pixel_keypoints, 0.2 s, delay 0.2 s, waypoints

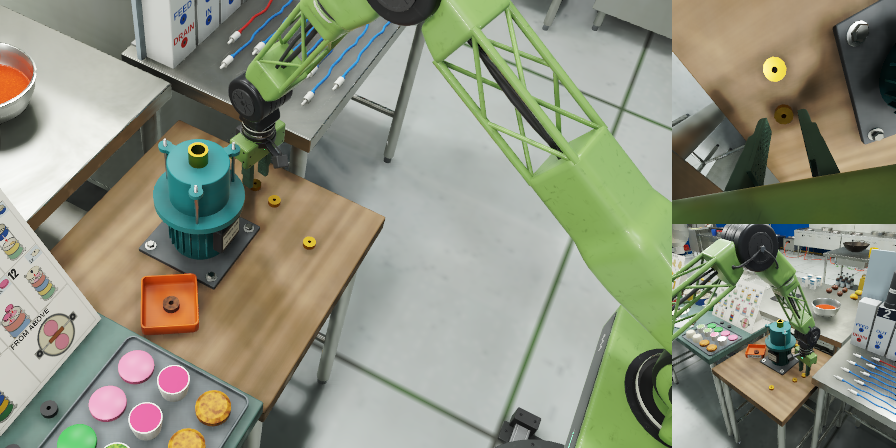R -167 -93 1532, -12 61 78, -62 56 -54, 35. Base. Camera 1190, 12 -61 -78

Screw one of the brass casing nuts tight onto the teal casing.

R421384513427432512410453512 B500500500
